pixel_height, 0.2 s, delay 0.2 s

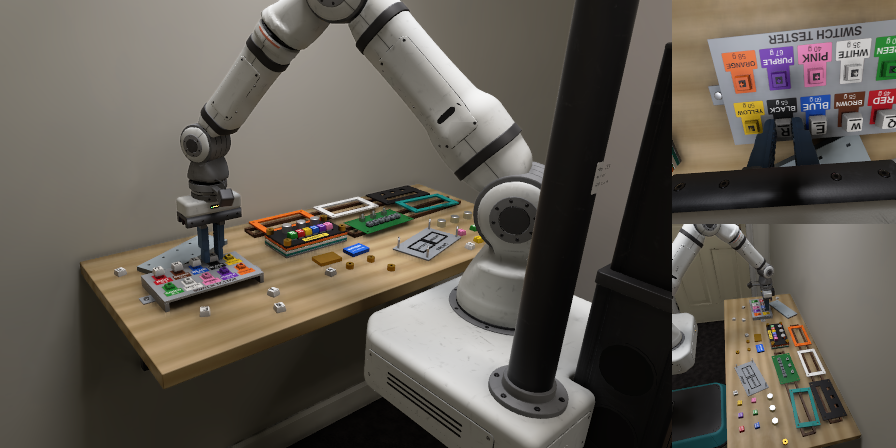R -227 457 958, 0 100 0, -79 0 -61, 17. Camera 498, 1 37 93, 100 -3 0

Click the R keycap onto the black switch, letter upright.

R211254039500500500511
